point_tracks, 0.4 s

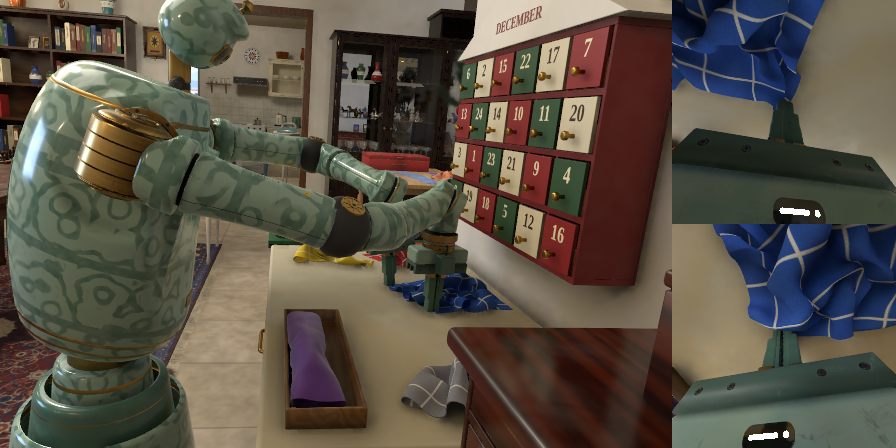R 193 164 972, -7 98 20, 96 1 28, 2. L 123 129 1108, 4 97 25, -93 12 -33, 0. Base. Camera 1118, 6 -98 -21
0: (437.2, 246.6, 0.948)
1: (425.6, 304.2, 0.969)
2: (435.5, 303.8, 0.976)
10: (387.6, 228.6, 1.079)
11: (384.3, 279.7, 1.105)
12: (392.1, 278.2, 1.112)
base: (0.000, 0.000, 0.000)

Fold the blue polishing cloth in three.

0: (437.1, 247.7, 0.949)
1: (425.1, 305.3, 0.970)
2: (435.3, 304.9, 0.976)
10: (387.8, 227.3, 1.078)
11: (379.1, 279.3, 1.100)
12: (397.0, 276.2, 1.115)
